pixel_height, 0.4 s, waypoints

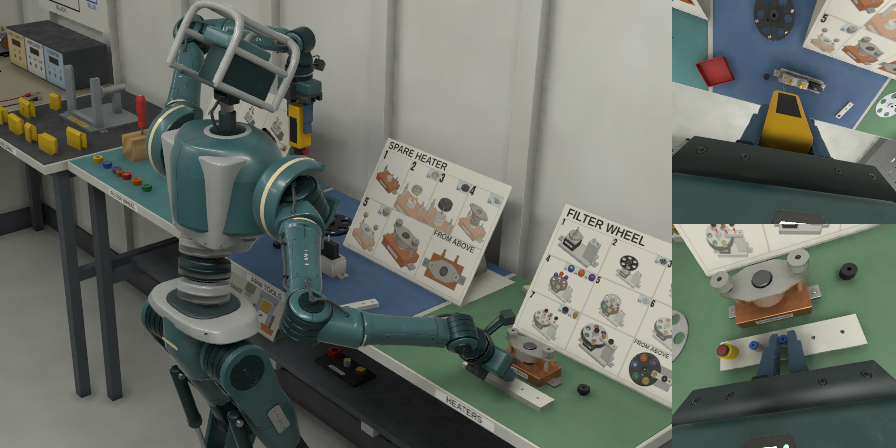R 359 1161 1816, 54 70 46, 64 0 -76, 12. L -77 849 2420, 1 100 0, 69 0 -72, 42. Base. Camera 1193, 0 42 91, 100 -1 0

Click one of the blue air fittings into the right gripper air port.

R507350085496500505488 L279108338499503501490 B500500500
